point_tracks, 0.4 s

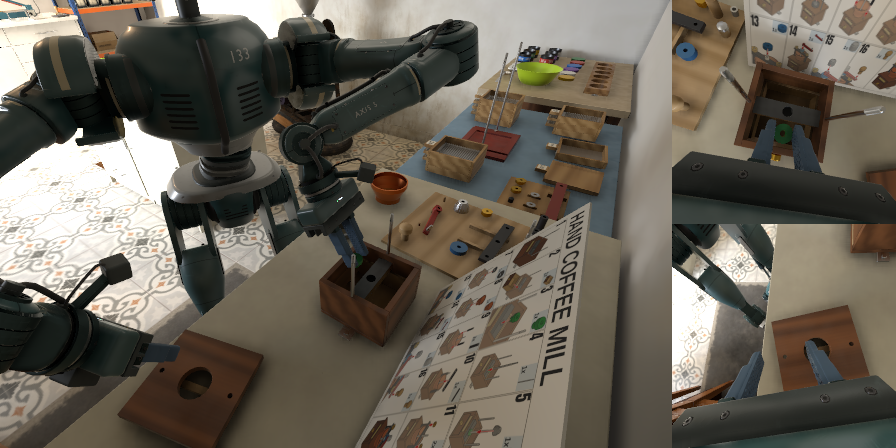R -260 170 470, 17 39 91, 95 19 -26, 59. L 34 53 586, 43 85 32, -56 52 -64, 24. Base. Camera 512, -2 -79 -62
0: (73.2, 338.3, 0.361)
1: (126.1, 337.1, 0.480)
2: (171.8, 353.0, 0.460)
10: (324.4, 193.1, 0.548)
11: (347.8, 261.1, 0.572)
12: (361.1, 246.4, 0.600)
base: (0.000, 0.000, 0.000)

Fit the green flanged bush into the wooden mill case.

10: (328.5, 195.2, 0.545)
11: (355.4, 259.5, 0.576)
12: (361.6, 252.6, 0.589)
